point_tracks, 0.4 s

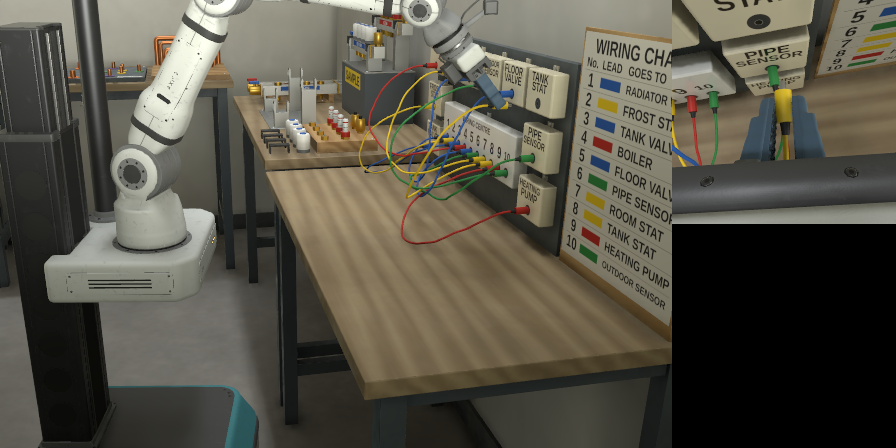R 293 -226 1330, 63 70 33, 11 33 -94, 12. Base. Camera 526, 0 -94 -33
0: (457.5, 48.3, 1.291)
1: (492.4, 98.1, 1.345)
2: (498.0, 101.2, 1.315)
base: (0.000, 0.000, 0.000)

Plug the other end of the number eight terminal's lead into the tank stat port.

0: (473.4, 49.4, 1.298)
1: (506.5, 98.8, 1.354)
2: (511.2, 100.7, 1.335)
